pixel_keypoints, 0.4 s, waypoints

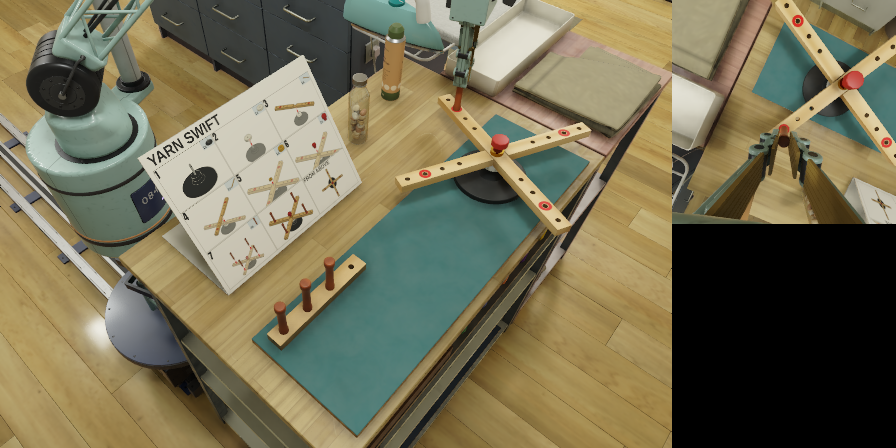R 315 -371 1309, 4 66 75, -42 69 -59, 19. Base. Camera 995, 0 -62 -79

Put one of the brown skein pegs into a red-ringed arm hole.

R632207483625269485622279489 B500500500
